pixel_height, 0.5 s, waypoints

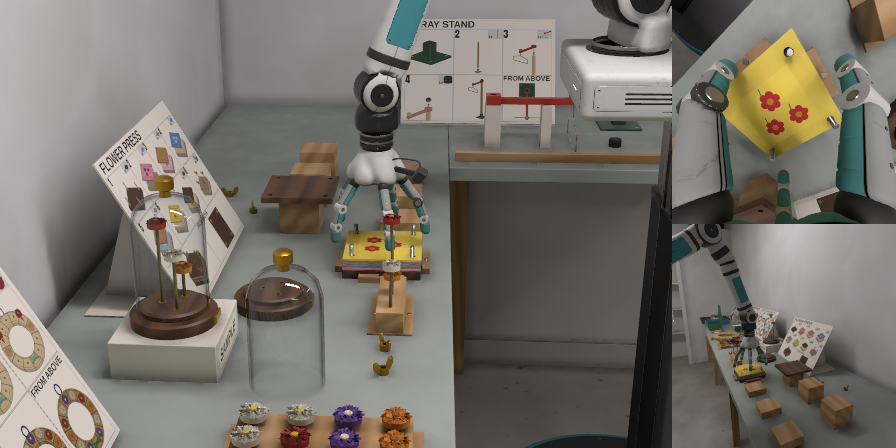R 64 654 1721, 0 100 0, -100 0 9, 157, tips 0 -88 147, 89 -29 145, 51 69 147, -51 69 147, -89 -29 146. Base. Camera 730, -1 35 94, 100 1 0

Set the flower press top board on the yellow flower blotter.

R341186125500500500501t500499500i520494487m502503500r498503500l480493487
